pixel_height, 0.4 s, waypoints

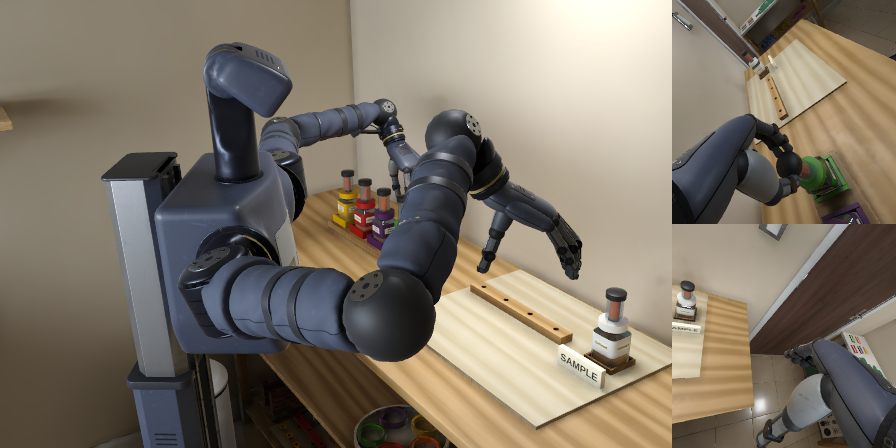R 244 469 932, 0 100 0, 100 0 -9, 96, tips 15 -12 123, 21 106 124, 4 106 125, -13 107 122, -28 104 102. L 138 667 1755, 0 100 0, -52 0 86, 30, tips 15 -23 124, 24 -68 125, 6 -69 125, -10 -43 56, -22 -42 51. Base. Camera 857, -2 39 92, 100 5 0

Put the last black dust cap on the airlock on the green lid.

R525264389 L403197185500500500485t502470490i498516495m499514494r500500500l500500500 B500500500
